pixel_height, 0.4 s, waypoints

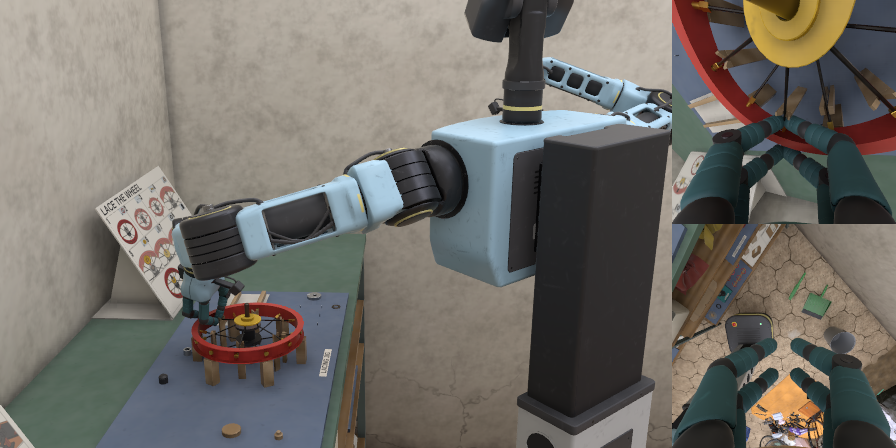R 402 350 1558, 0 100 0, 80 0 59, 13, tips 19 -14 131, 19 15 131, -19 15 131, -19 -14 131. L -269 596 1310, -1 91 41, -43 36 -83, 0, tips 18 8 129, 19 -7 129, -19 -6 129, -19 5 129. Base. Camera 683, -1 30 95, 100 2 0

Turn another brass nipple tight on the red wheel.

R518161333500500500501t500501500i500500500m500499500 L205317083540484469500t501489495i500520489m500518490r500482489 B500500500
